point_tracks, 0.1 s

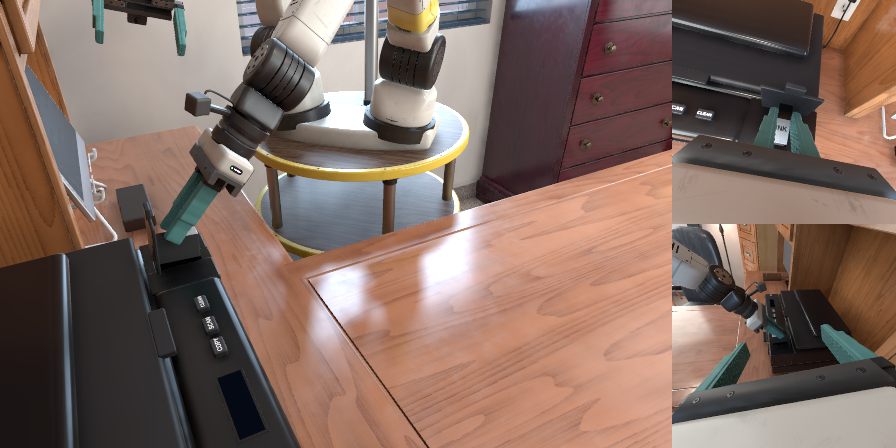R -309 -294 804, 25 82 -52, -90 -1 -44, 110. L -232 7 721, -59 79 14, -44 -46 77, 21. Camera 1373, -3 -85 -52
0: (137.6, -5.8, 0.866)
1: (182.9, 45.3, 0.833)
2: (95.8, 31.0, 0.775)
10: (219.8, 159.3, 0.704)
11: (170.1, 221.1, 0.736)
12: (175.6, 234.4, 0.705)

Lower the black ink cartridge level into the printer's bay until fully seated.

10: (219.1, 166.5, 0.710)
11: (171.0, 230.7, 0.734)
12: (173.7, 237.4, 0.718)
